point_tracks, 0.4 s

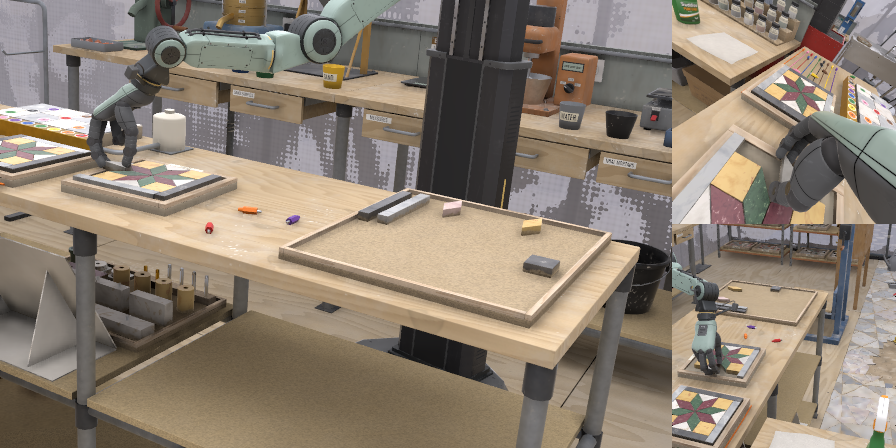R -468 -137 1884, 0 100 8, -90 -3 44, 38, tips 18 27 148, 31 82 149, 8 87 149, -13 52 67. Base. Camera 535, 8 -95 -31
0: (112.5, 101.2, 1.874)
1: (124.9, 158.3, 1.871)
2: (103.1, 158.3, 1.897)
3: (0.018, 0.027, 0.148)
4: (0.031, 0.082, 0.149)
5: (0.008, 0.087, 0.149)
6: (-0.013, 0.052, 0.067)
base: (0.000, 0.000, 0.000)

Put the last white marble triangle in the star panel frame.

0: (119.0, 104.2, 1.874)
1: (134.3, 160.4, 1.868)
2: (112.6, 162.1, 1.894)
3: (0.019, 0.027, 0.148)
4: (0.032, 0.082, 0.149)
5: (0.008, 0.087, 0.150)
base: (0.000, 0.000, -0.001)
